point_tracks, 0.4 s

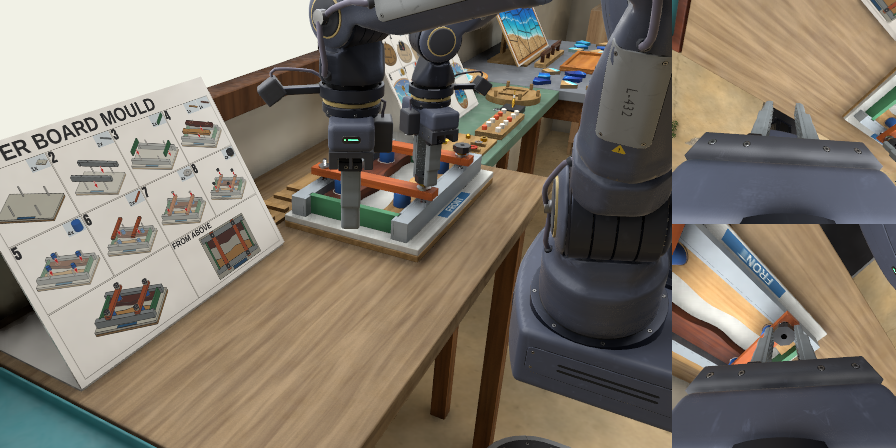R 148 -82 1062, 0 89 45, 34 42 -84, 29. L 17 -16 749, 0 89 45, 2 -45 89, 31. Base. Camera 515, 0 -89 -45
0: (429.1, 102.9, 1.008)
1: (417.5, 168.3, 1.083)
2: (431.0, 178.9, 1.042)
10: (350.6, 109.9, 0.695)
11: (349.5, 200.4, 0.772)
12: (349.4, 219.1, 0.727)
base: (0.000, 0.000, 0.000)

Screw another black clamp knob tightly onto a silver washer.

0: (428.8, 102.6, 1.008)
1: (415.8, 166.4, 1.089)
2: (432.5, 180.3, 1.035)
10: (350.6, 109.8, 0.695)
11: (349.5, 200.2, 0.772)
12: (349.3, 219.0, 0.727)
